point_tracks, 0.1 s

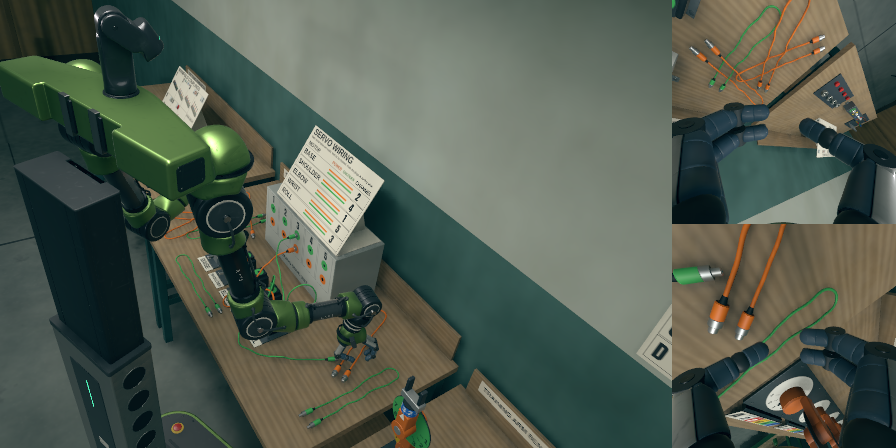R 76 428 1595, 25 81 53, 96 -28 -3, 30, tips 0 -24 130, 12 23 130, -12 23 131. L -512 -207 1904, -23 36 90, -89 -46 -4, 30, tips 0 24 129, 12 -23 131, -12 -23 131. Base. Camera 1359, 11 -80 -59
0: (350.2, 332.1, 1.532)
1: (351.5, 360.9, 1.596)
2: (366.8, 356.6, 1.595)
3: (0.000, -0.024, 0.130)
4: (0.012, 0.023, 0.130)
5: (-0.012, 0.023, 0.131)
10: (198.7, 152.5, 1.796)
11: (193.2, 165.1, 1.903)
12: (205.0, 171.2, 1.905)
13: (0.000, 0.024, 0.129)
14: (0.012, -0.023, 0.131)
15: (-0.012, -0.023, 0.131)
base: (0.000, 0.000, 0.000)

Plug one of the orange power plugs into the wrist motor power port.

0: (353.4, 333.0, 1.536)
1: (348.1, 361.3, 1.601)
2: (363.8, 362.5, 1.590)
3: (0.000, -0.024, 0.129)
4: (0.012, 0.024, 0.130)
5: (-0.012, 0.024, 0.131)
10: (198.8, 152.5, 1.796)
11: (193.1, 165.1, 1.903)
12: (205.1, 171.2, 1.905)
